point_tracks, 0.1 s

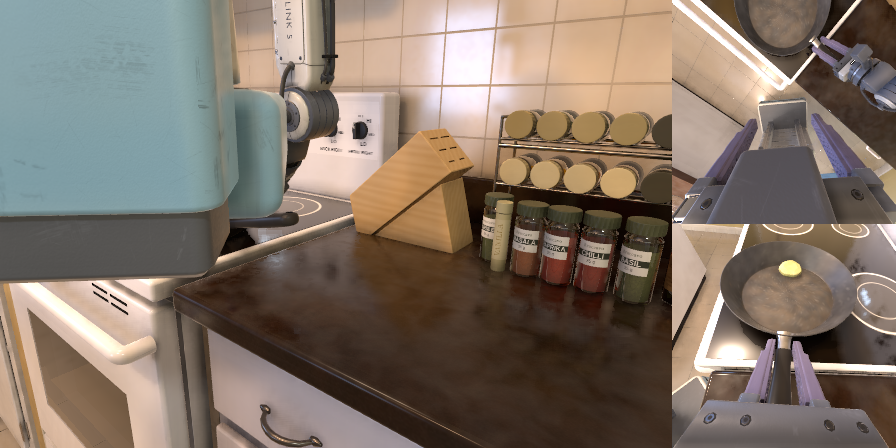R -170 -14 719, -54 53 65, 67 -20 72, 25. L -281 -228 508, -1 96 28, 100 -2 9, 80. Camera 1176, 0 -96 -28
0: (263.8, 170.5, 0.641)
1: (220.5, 217.3, 0.703)
2: (243.2, 212.1, 0.735)
10: (76.6, -93.2, 0.474)
11: (137.8, 27.6, 0.512)
12: (47.8, 25.9, 0.503)

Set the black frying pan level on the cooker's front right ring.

0: (262.6, 179.7, 0.647)
1: (226.1, 223.8, 0.718)
2: (236.2, 221.3, 0.732)
10: (76.3, -93.7, 0.473)
11: (137.7, 27.3, 0.512)
12: (47.6, 25.6, 0.503)
